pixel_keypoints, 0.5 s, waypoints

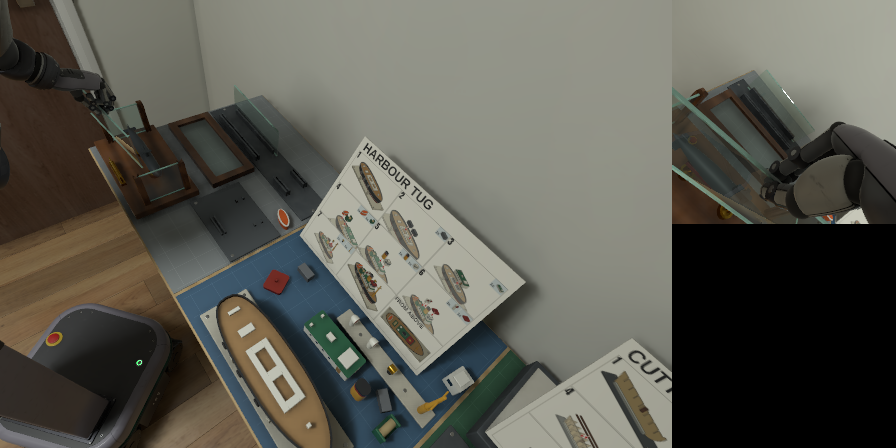R -508 -248 778, -7 54 84, 79 -49 37, 0, tips 13 33 105, 20 43 106, 5 45 105, -9 34 49. Base. Camera 1565, 15 -58 -80

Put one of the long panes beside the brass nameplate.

R240255500262331501271328501t504516494i499495498m500494497r500501499 B500500500
